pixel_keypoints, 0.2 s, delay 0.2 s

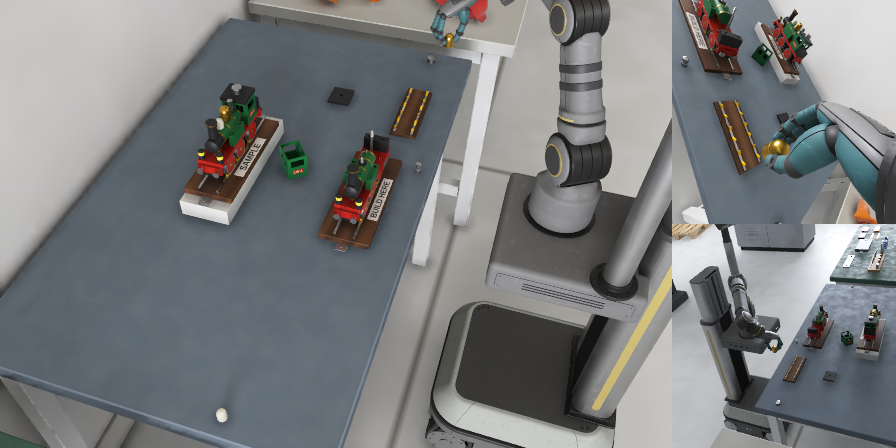R 262 -431 1578, 1 67 74, -98 14 -11, 17, tips 13 24 104, 20 53 105, 5 54 105. Base. Camera 1061, -1 -68 -74

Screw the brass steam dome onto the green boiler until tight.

R618152501616221500607222501t500513496i499494498m500493497 B504521500
